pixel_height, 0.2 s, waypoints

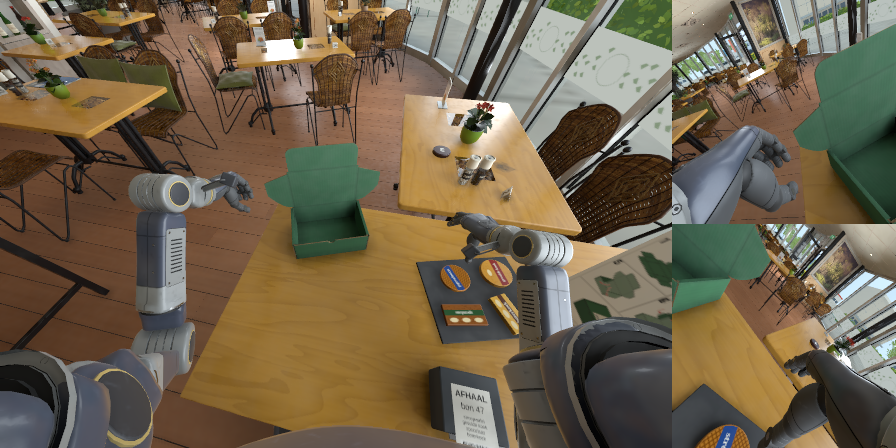R 360 541 367, 7 98 18, -15 -16 97, 96, tips 15 -12 123, 21 105 125, 4 106 125, -12 106 122, -28 105 102. L -246 449 433, 26 95 17, 10 15 -98, 28, tips 15 -25 124, 21 -68 125, 4 -69 125, -13 -69 121, -28 -71 109. Base. Head -3 52. Camera 657, 0 78 62, 100 0 0

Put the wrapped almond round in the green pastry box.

R477244117492533509500t500501501i500501500m500500500r500500500l500500500 L246201208500498500501t500499500i500500500m500500500l500500500 B500500500 E500500
